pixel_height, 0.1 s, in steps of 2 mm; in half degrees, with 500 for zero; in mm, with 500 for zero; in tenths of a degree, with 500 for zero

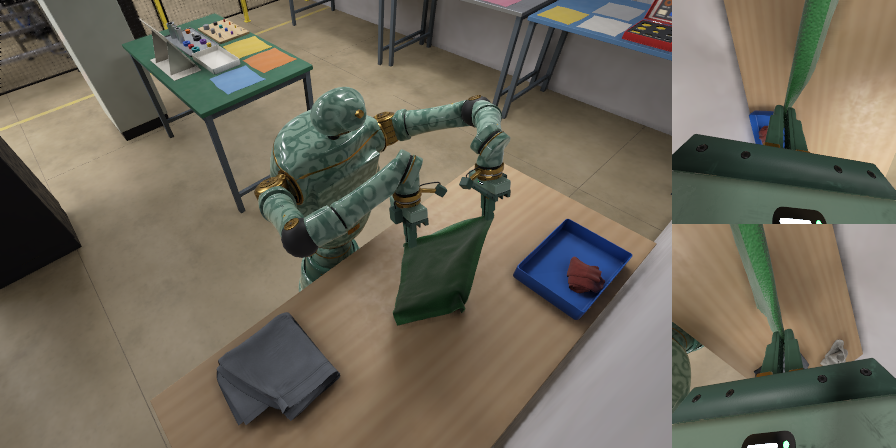R 148 778 612, 11 95 -29, 35 -31 -88, 4. L 368 780 698, 12 95 -28, -34 30 89, 4. Base. Camera 1975, -5 75 66, 100 6 0

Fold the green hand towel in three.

R417242611493489496499 L491208610493488495496 B500500500
